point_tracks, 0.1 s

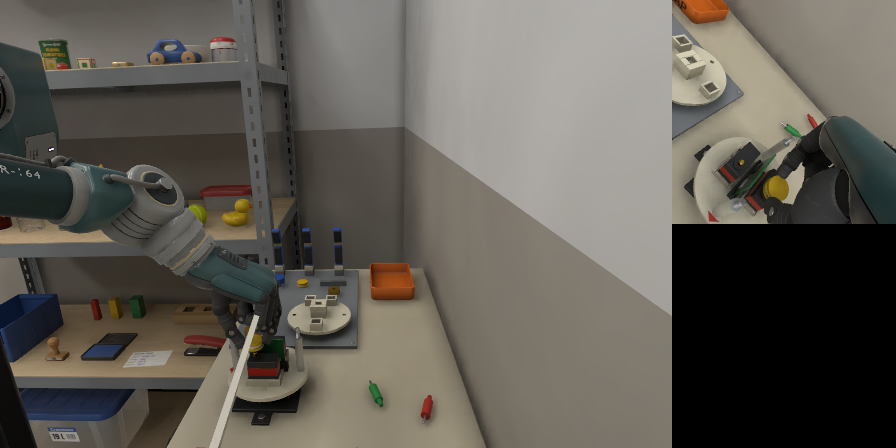R -111 151 541, 4 95 29, 98 -10 18, 10, tips 15 30 124, 16 64 125, 6 45 63, -10 43 56, -22 42 51. Base. Camera 397, -4 -95 -30
0: (242.3, 252.4, 0.506)
1: (240.9, 337.6, 0.539)
2: (263.5, 334.4, 0.544)
3: (0.015, 0.030, 0.124)
4: (0.016, 0.064, 0.125)
5: (0.006, 0.045, 0.063)
6: (-0.010, 0.043, 0.056)
7: (-0.022, 0.042, 0.051)
base: (0.000, 0.000, 0.000)

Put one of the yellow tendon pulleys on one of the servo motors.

0: (243.4, 254.5, 0.507)
1: (245.7, 339.0, 0.541)
2: (260.8, 336.8, 0.544)
3: (0.016, 0.038, 0.122)
4: (0.017, 0.056, 0.123)
5: (0.006, 0.044, 0.063)
7: (-0.021, 0.041, 0.052)
